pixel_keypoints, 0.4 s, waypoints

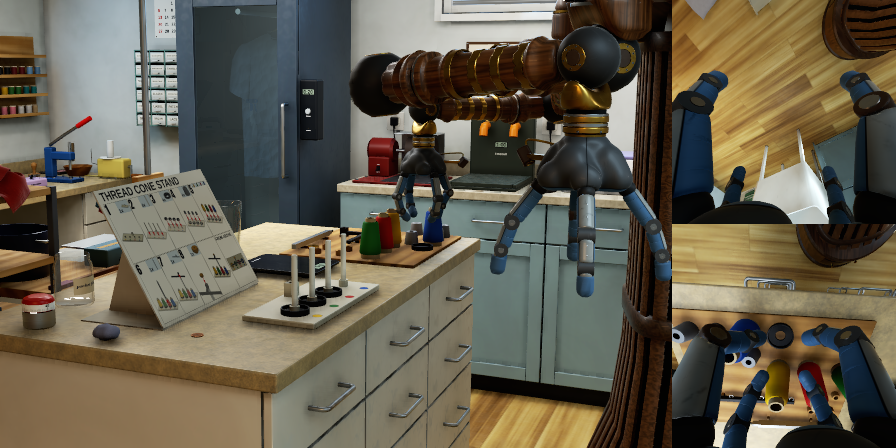R 234 -29 2549, 0 99 17, -90 7 -42, 75, tips 0 -47 179, 47 0 179, 0 47 179, -47 0 179. L 335 58 1295, 0 99 17, 18 -17 97, 195, tips 0 110 179, 110 0 179, 0 -110 179, -110 0 179. Base. Camera 1376, 0 -99 -17

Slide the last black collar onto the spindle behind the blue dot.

R585451504598514504571519505t500500500i500500500m500500500r500500500 L744432500 B500500500
